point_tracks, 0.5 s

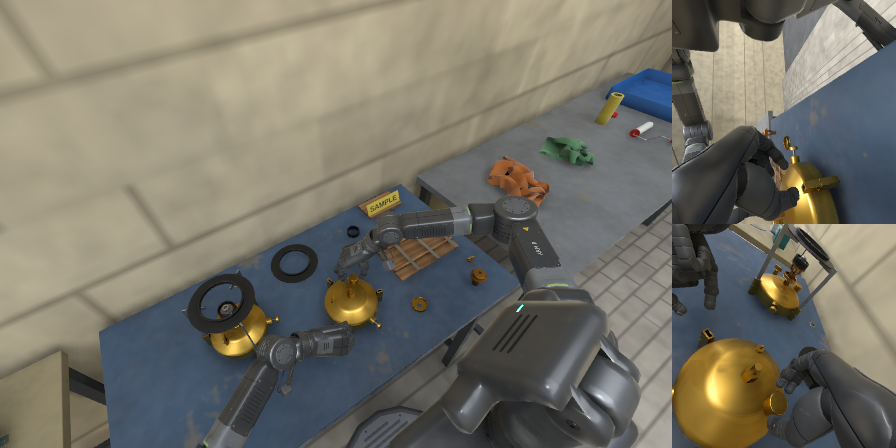R 53 163 983, 6 67 74, -100 9 0, 35, tips 15 22 124, 24 72 125, 6 72 125, -10 40 65, -21 39 59. L 15 303 866, 25 -4 97, -96 -10 24, 14, tips 15 -27 124, 15 -67 125, 6 -44 75, -10 -41 66, -21 -39 60. Base. Camera 939, -5 -67 -74
0: (351.3, 252.2, 0.895)
1: (360.7, 274.5, 0.984)
2: (343.3, 276.1, 0.983)
3: (0.015, 0.022, 0.124)
4: (0.024, 0.072, 0.125)
5: (0.006, 0.072, 0.125)
6: (-0.010, 0.040, 0.065)
7: (-0.021, 0.039, 0.059)
10: (329.0, 352.0, 0.750)
11: (334.7, 331.9, 0.870)
12: (346.6, 334.2, 0.862)
13: (0.015, -0.027, 0.124)
14: (0.015, -0.067, 0.125)
15: (0.006, -0.044, 0.075)
16: (-0.010, -0.041, 0.066)
17: (-0.021, -0.039, 0.060)
base: (0.000, 0.000, 0.000)

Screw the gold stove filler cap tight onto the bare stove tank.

0: (351.3, 252.5, 0.896)
1: (356.5, 269.5, 0.999)
2: (347.2, 281.8, 0.970)
3: (0.015, 0.024, 0.124)
4: (0.024, 0.070, 0.125)
5: (0.006, 0.070, 0.125)
6: (-0.010, 0.041, 0.066)
13: (0.015, -0.026, 0.124)
15: (0.006, -0.043, 0.075)
